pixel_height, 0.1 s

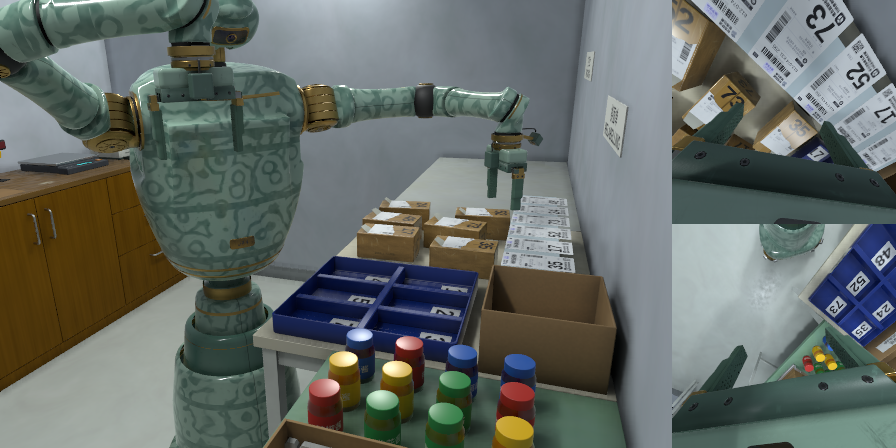R -216 122 817, 0 100 0, 87 0 49, 110. L 385 313 1179, 1 100 0, 17 0 -99, 107. Base. Camera 475, -1 30 95, 100 2 0

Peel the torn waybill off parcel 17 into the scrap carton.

R200146353 L493196165501536501497 B500500500
